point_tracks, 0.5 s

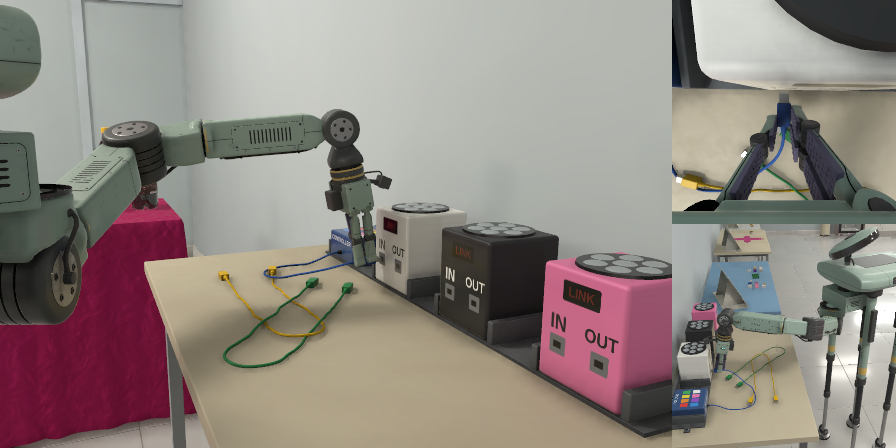R 50 57 1155, 18 95 26, 39 17 -90, 16. Base. Camera 340, 0 -98 -18
0: (350.0, 192.9, 1.124)
1: (356.8, 250.4, 1.171)
2: (364.8, 254.3, 1.138)
base: (0.000, 0.000, 0.000)

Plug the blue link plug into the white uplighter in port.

0: (356.6, 192.3, 1.128)
1: (364.5, 250.5, 1.168)
2: (369.1, 252.7, 1.150)
